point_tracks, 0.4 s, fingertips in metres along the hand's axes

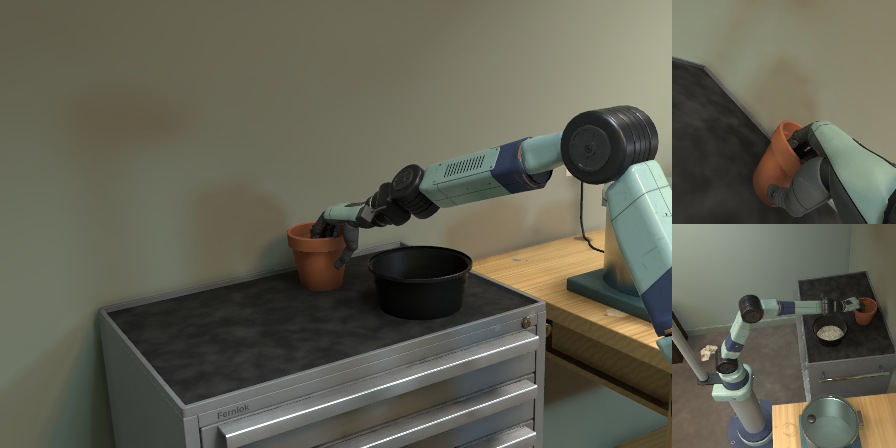R -14 59 1576, -29 82 49, -75 -52 42, 36, tips 16 21 124, 20 74 125, 4 70 125, -13 71 122, -28 75 109. Camera 571, -4 -96 -28
0: (346.9, 201.4, 1.517)
1: (338.8, 262.1, 1.564)
2: (317.0, 246.4, 1.587)
3 thumb: (0.016, 0.021, 0.124)
4 index: (0.020, 0.074, 0.125)
5 middle: (0.004, 0.070, 0.125)
6 ring: (-0.013, 0.071, 0.122)
7 little: (-0.028, 0.075, 0.109)

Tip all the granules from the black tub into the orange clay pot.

0: (347.4, 199.1, 1.514)
1: (339.2, 260.0, 1.561)
2: (317.4, 244.4, 1.584)
3 thumb: (0.016, 0.022, 0.124)
4 index: (0.021, 0.072, 0.125)
5 middle: (0.005, 0.072, 0.125)
6 ring: (-0.013, 0.073, 0.122)
